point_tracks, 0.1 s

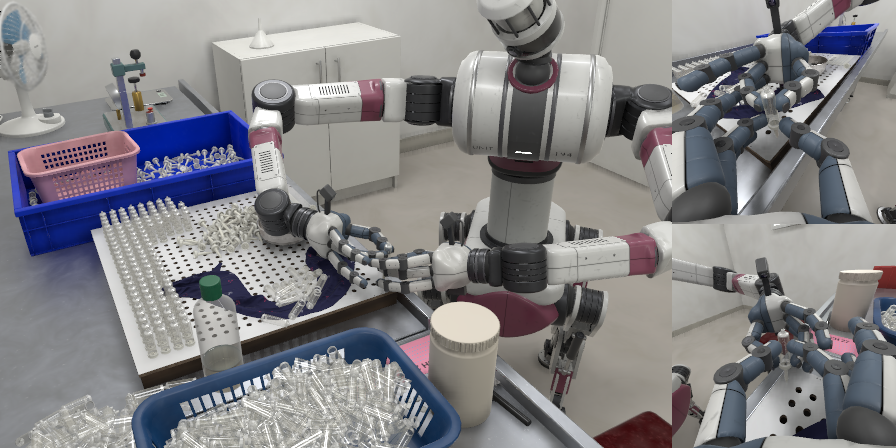R 82 48 1120, 86 30 -42, -51 40 -76, 5, tips 0 -12 144, 23 78 145, 0 11 146, -23 78 145. L 103 71 1135, -88 0 47, 45 -29 84, 11, tips 0 3 141, 23 -62 147, 0 -26 148, -23 -40 147. Camera 676, -4 -88 -48
0: (324.0, 229.4, 1.171)
1: (384.0, 247.0, 1.130)
2: (377.7, 252.9, 1.111)
3: (0.000, -0.012, 0.144)
4: (0.023, 0.078, 0.145)
5: (0.000, 0.011, 0.146)
6: (-0.023, 0.078, 0.145)
10: (456.1, 264.2, 1.079)
11: (394.9, 259.0, 1.148)
12: (388.4, 264.9, 1.122)
13: (0.000, 0.003, 0.141)
14: (0.023, -0.062, 0.147)
15: (0.000, -0.026, 0.148)
16: (-0.023, -0.040, 0.147)

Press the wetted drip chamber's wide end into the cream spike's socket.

0: (323.5, 231.1, 1.172)
1: (382.8, 249.4, 1.130)
2: (377.7, 254.2, 1.115)
3: (0.000, 0.011, 0.132)
5: (0.000, -0.023, 0.124)
10: (455.8, 264.7, 1.079)
11: (393.5, 260.5, 1.144)
12: (389.4, 264.3, 1.127)
13: (0.000, 0.001, 0.140)
15: (0.000, -0.020, 0.147)
16: (-0.023, -0.041, 0.147)
